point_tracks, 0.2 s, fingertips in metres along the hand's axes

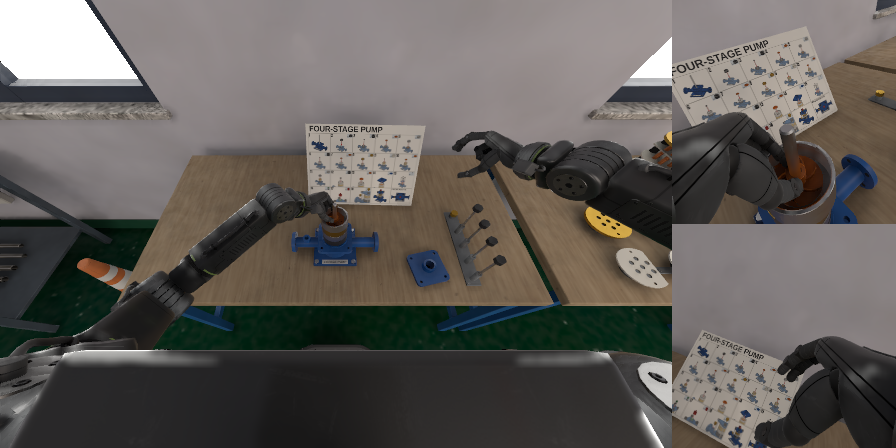R 281 -143 504, -50 19 85, 0 -98 22, 53, tips 13 6 104, 20 72 105, 6 72 105, -8 34 56, -18 33 50. L -11 -24 654, 49 58 66, -26 81 -52, 6, tips 13 -26 104, 13 -53 106, 6 -37 55, -8 -35 49, -18 -34 45. Base. Head 0 57. Camera 1538, 0 -54 -84
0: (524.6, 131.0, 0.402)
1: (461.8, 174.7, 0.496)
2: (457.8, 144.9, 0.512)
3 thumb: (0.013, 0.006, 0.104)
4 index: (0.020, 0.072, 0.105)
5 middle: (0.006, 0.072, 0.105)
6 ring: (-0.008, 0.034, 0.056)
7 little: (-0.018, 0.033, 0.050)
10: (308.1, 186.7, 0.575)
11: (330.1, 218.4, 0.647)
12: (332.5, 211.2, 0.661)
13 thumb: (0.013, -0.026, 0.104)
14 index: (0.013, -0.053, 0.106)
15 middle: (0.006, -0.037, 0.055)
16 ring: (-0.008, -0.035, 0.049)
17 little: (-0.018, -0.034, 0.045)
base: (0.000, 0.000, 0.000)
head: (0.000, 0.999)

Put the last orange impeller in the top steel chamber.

0: (517.5, 145.2, 0.417)
1: (458.9, 185.8, 0.511)
2: (455.9, 157.1, 0.530)
5 middle: (0.006, 0.073, 0.105)
6 ring: (-0.008, 0.034, 0.055)
7 little: (-0.018, 0.033, 0.049)
10: (308.0, 186.5, 0.574)
11: (330.1, 218.3, 0.646)
12: (332.5, 211.1, 0.660)
13 thumb: (0.013, -0.025, 0.104)
14 index: (0.013, -0.054, 0.105)
15 middle: (0.006, -0.038, 0.054)
17 little: (-0.018, -0.034, 0.044)
